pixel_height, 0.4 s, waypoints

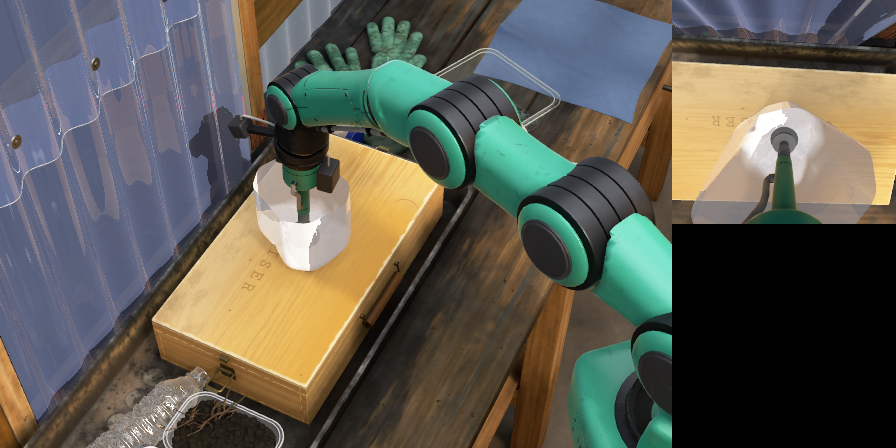R -84 1182 1034, -4 100 4, 35 -3 94, 40. Camera 1276, -3 74 67, 100 3 0

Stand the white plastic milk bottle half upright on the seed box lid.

R308166253506500504500
